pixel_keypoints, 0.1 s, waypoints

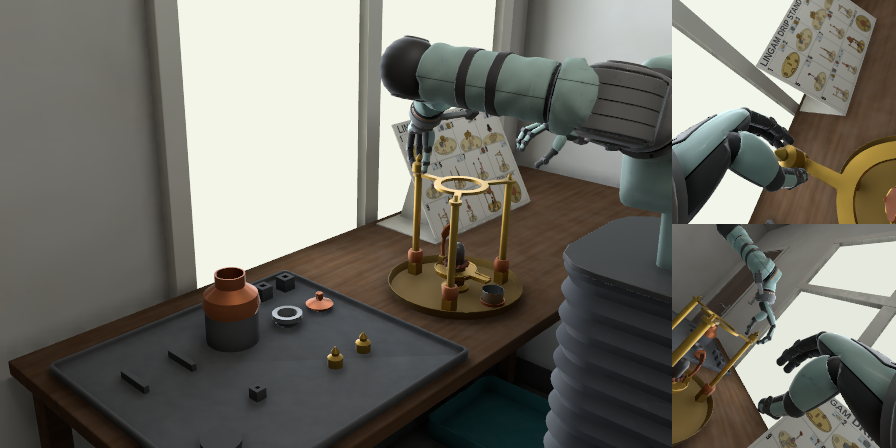R 424 -150 1662, -67 74 6, -71 -63 -31, 44, tips 12 11 105, 20 68 106, 6 67 105. L 172 -122 1565, 1 93 36, 27 34 -90, 32, tips 13 -17 105, 20 -61 106, 5 -62 106. Base. Camera 698, 0 -93 -36

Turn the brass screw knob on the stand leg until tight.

R730334500701410500683381500t500500500i500500500 L584324500592414502572405498t501501500i500500500m500501500 B500499500
